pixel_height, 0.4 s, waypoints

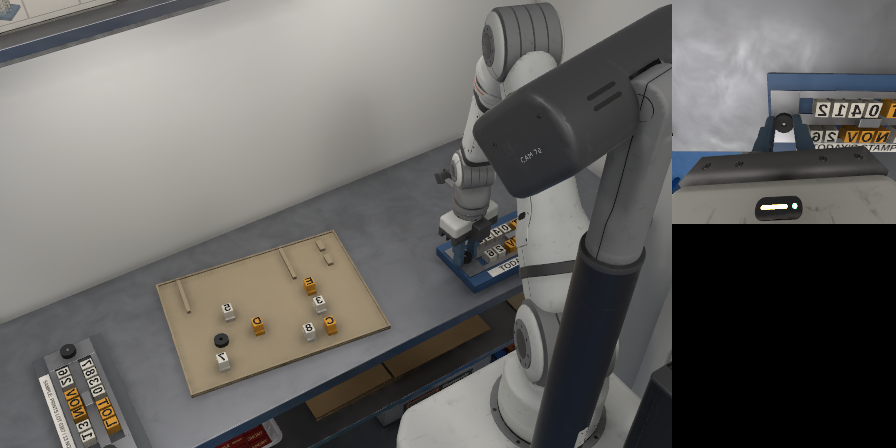R 212 1114 1089, 0 100 0, 81 -1 58, 25. Base. Camera 1159, -3 68 73, 100 4 0

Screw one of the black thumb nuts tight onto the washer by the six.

R464254046501512501475 B500500500
